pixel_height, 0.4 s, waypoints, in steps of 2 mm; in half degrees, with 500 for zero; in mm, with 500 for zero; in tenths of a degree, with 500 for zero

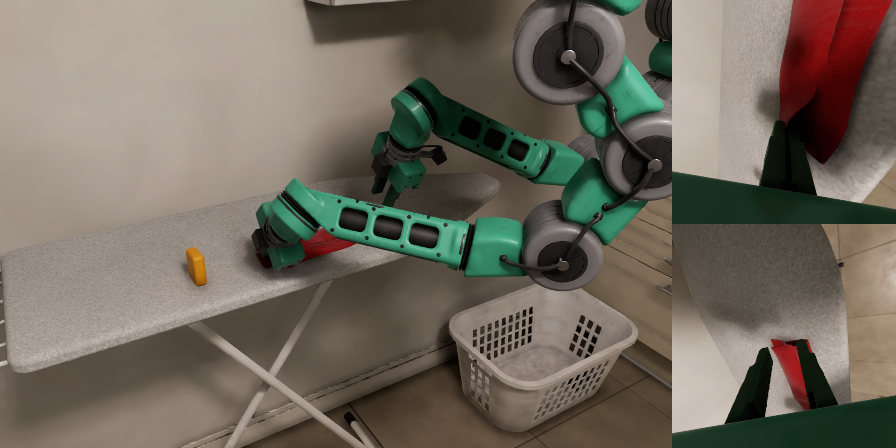R 92 492 1028, -21 90 38, 43 43 -79, 32. L -136 558 935, -34 69 63, 33 72 -61, 2. Base. Camera 1453, 0 47 88, 100 0 0

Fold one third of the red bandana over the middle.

R380199480 L262238459484500492498 B500500500
